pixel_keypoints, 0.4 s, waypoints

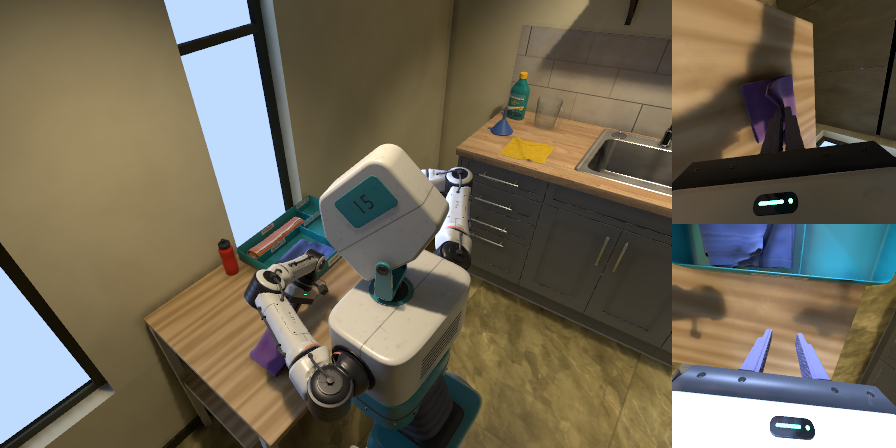R 106 62 1513, 3 81 59, 66 -46 60, 44. L -177 353 1295, -41 91 -1, -47 -22 -85, 5. Base. Camera 1132, -7 -78 -62

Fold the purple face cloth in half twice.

R528484500522529500533517500 L464615521448665525450665518 B500500500
